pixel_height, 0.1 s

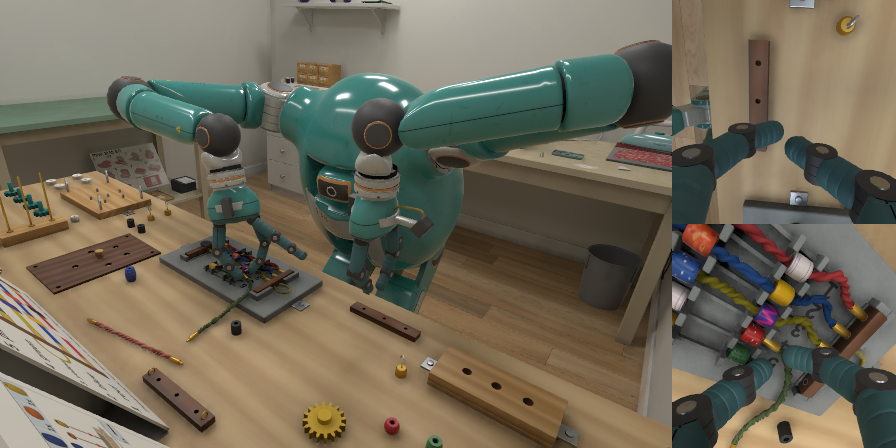R -143 389 646, 19 96 -21, 98 -19 3, 55, tips 0 -17 149, 12 8 145, -12 103 128. L 68 341 540, 4 100 6, -61 7 -79, 48, tips 0 9 145, 12 -9 146, -12 -103 128. Base. Camera 434, 2 42 91, 100 -4 0

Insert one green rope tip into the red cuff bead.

R242267043502501501522t500479504i500500500m500500500 L369280093500500500501t500500500i500500500m500500500 B500500500
